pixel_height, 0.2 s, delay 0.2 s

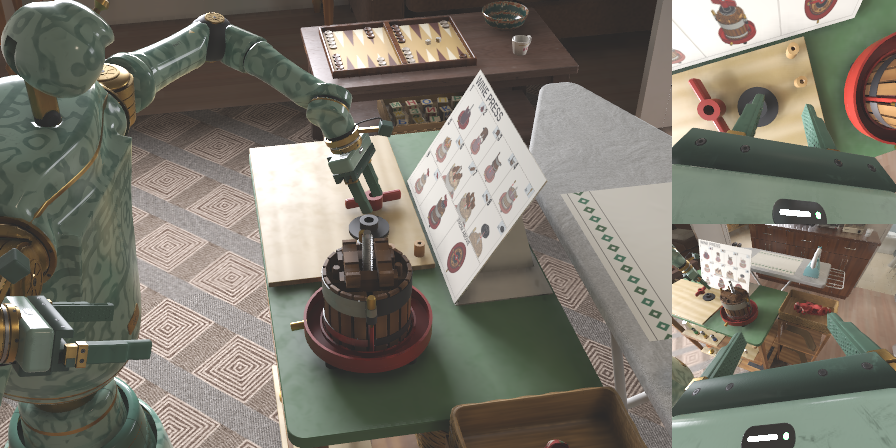R -263 721 779, 82 38 43, 54 -26 -80, 110. L 41 1050 1497, 37 92 -14, -35 0 -94, 52. Base. Camera 1172, -2 60 80, 100 3 0

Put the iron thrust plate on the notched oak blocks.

R119329451 L368202082500473498500
